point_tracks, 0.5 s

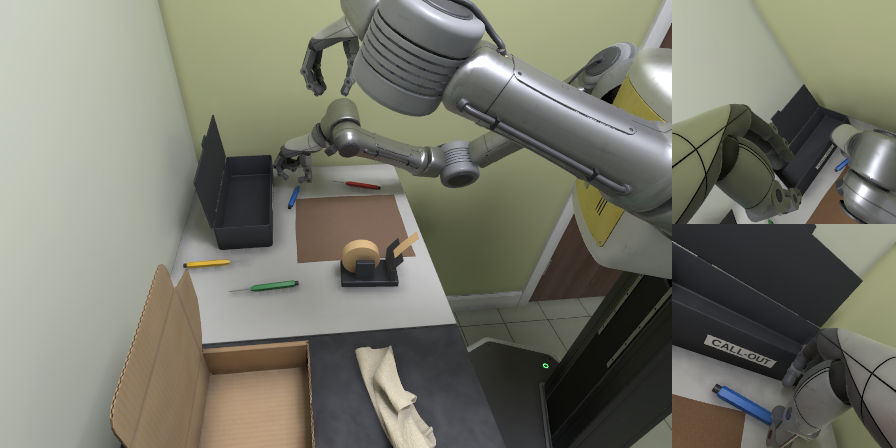R -118 -122 1094, -14 74 66, -97 -24 7, 14, tips 16 30 122, 18 72 124, 7 47 80, -11 44 71. L -6 -276 797, -1 76 64, 96 18 -20, 32, tips 15 -27 134, 25 -75 135, 6 -75 135, -11 -75 131. Base. Camera 1464, 1 -76 -65
0: (295.3, 140.9, 1.014)
1: (298.1, 180.3, 1.092)
2: (286.4, 177.5, 1.095)
3: (0.016, 0.030, 0.122)
4: (0.018, 0.072, 0.124)
5: (0.007, 0.047, 0.080)
6: (-0.011, 0.044, 0.071)
10: (332.7, 20.7, 0.720)
11: (344.7, 87.3, 0.792)
12: (319.9, 84.4, 0.802)
13: (0.015, -0.027, 0.134)
14: (0.025, -0.075, 0.135)
15: (0.006, -0.075, 0.135)
16: (-0.011, -0.075, 0.131)
base: (0.000, 0.000, 0.000)

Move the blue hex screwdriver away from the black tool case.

0: (293.8, 154.8, 1.047)
1: (300.4, 192.5, 1.123)
2: (289.1, 190.5, 1.128)
3: (0.016, 0.029, 0.122)
4: (0.018, 0.071, 0.124)
6: (-0.011, 0.044, 0.072)
10: (332.6, 20.7, 0.720)
11: (344.6, 87.3, 0.792)
12: (319.8, 84.4, 0.802)
13: (0.014, -0.026, 0.134)
16: (-0.011, -0.076, 0.131)
